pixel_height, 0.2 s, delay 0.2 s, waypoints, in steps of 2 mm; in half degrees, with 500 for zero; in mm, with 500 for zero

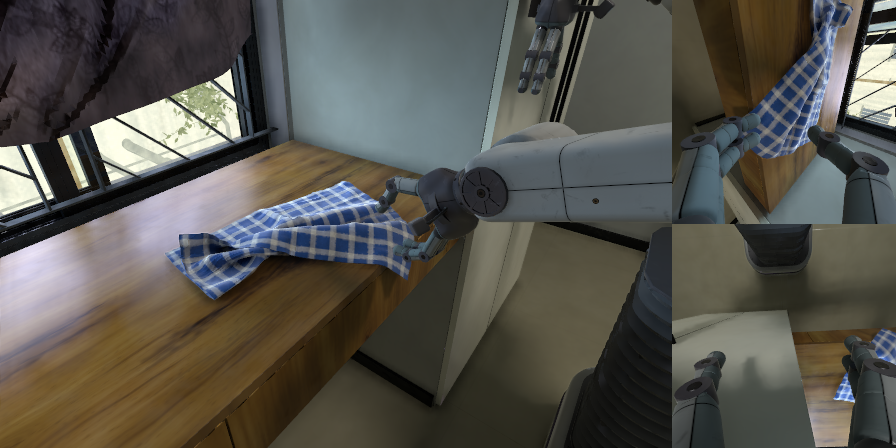R 388 162 775, 0 100 0, -62 0 -78, 126, tips 0 -75 146, 12 74 147, -12 74 147. L 83 317 502, -50 66 56, -47 -75 46, 52, tips 0 35 146, 12 -34 147, -12 -34 147. Camera 1250, -1 53 85, 100 2 0

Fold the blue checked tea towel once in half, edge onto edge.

R540077544500500500500 L428254439506507506499t500500500i500500500m500500500
